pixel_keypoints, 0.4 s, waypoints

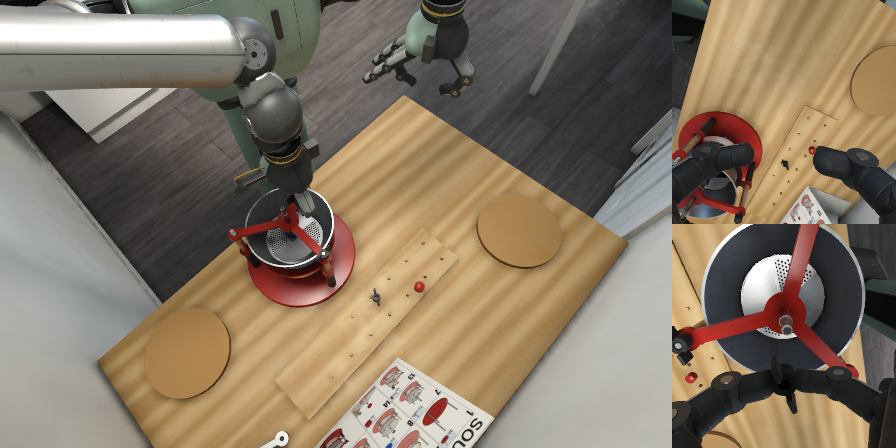R -74 -46 717, 3 42 91, -56 -75 36, 12, tips 0 -16 128, 23 87 141, 0 14 130, -23 83 144. L 158 -235 677, 7 43 90, 91 33 -23, 40, tips 0 29 129, 23 -102 129, 0 -28 130, -23 -102 129. Base. Camera 873, -7 -43 -90

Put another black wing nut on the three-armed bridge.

R456360586466422578462412571t500507497i500500500m500489495r500505496 L601207500606303500573290500t500500499i500500501m500499500r500500500
